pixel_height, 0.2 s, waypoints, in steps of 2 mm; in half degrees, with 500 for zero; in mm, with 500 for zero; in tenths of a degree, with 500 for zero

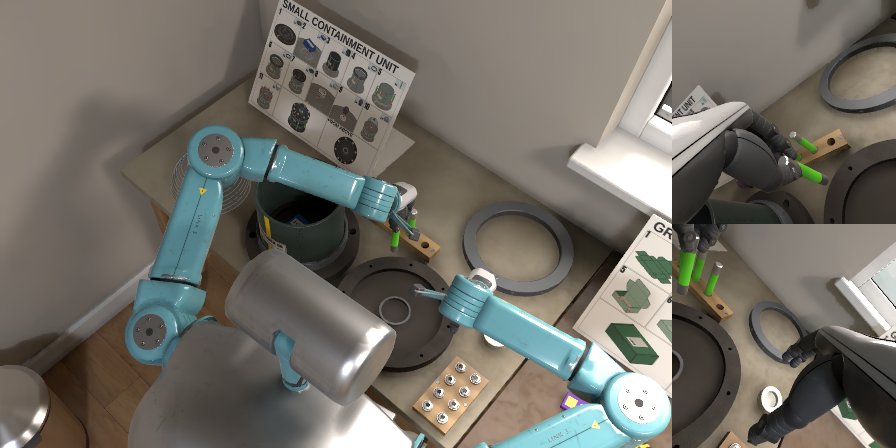R 254 1148 611, -1 100 0, 58 1 81, 90, tips 15 -6 124, 21 99 125, 4 99 125. L 130 1135 798, 0 100 1, -48 1 -88, 7, tips 16 -35 124, 21 -55 125, 4 -57 125. Base. Camera 2050, 0 82 57, 100 0 0

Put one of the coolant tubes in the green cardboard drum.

R468306451500500500499t500501500i500500500m500500500 L377218453499500502493t500487496i499507498m500506497 B500500500
